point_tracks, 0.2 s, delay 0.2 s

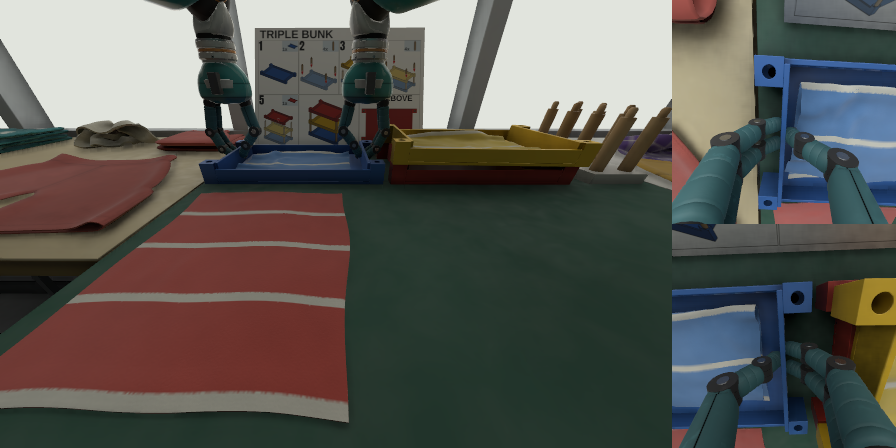R 56 -151 460, 0 85 53, 100 0 0, 0, tips 0 -9 145, 12 7 146, -12 7 146. L -199 -150 460, 0 85 53, 100 0 0, 0, tips 0 8 145, 12 -9 146, -12 -9 146. Base. Head 0 32. Camera 147, 0 -85 -53
0: (366.7, 80.5, 0.397)
1: (357.4, 149.7, 0.460)
2: (367.1, 149.7, 0.460)
3: (0.000, -0.009, 0.145)
4: (0.012, 0.007, 0.146)
5: (-0.012, 0.007, 0.146)
10: (222.9, 80.5, 0.396)
11: (243.1, 149.8, 0.460)
12: (233.3, 149.8, 0.460)
13: (0.000, 0.008, 0.145)
14: (0.012, -0.009, 0.146)
15: (-0.012, -0.009, 0.146)
base: (0.000, 0.000, 0.000)
head: (0.001, 0.558)

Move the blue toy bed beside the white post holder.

0: (369.5, 40.1, 0.363)
1: (358.9, 120.8, 0.427)
2: (369.5, 120.8, 0.427)
3: (0.000, 0.010, 0.135)
4: (0.012, -0.009, 0.139)
5: (-0.012, -0.009, 0.138)
10: (213.0, 40.1, 0.363)
11: (236.3, 120.8, 0.427)
12: (225.8, 120.8, 0.427)
13: (0.000, -0.011, 0.134)
14: (0.012, 0.007, 0.139)
15: (-0.012, 0.007, 0.138)
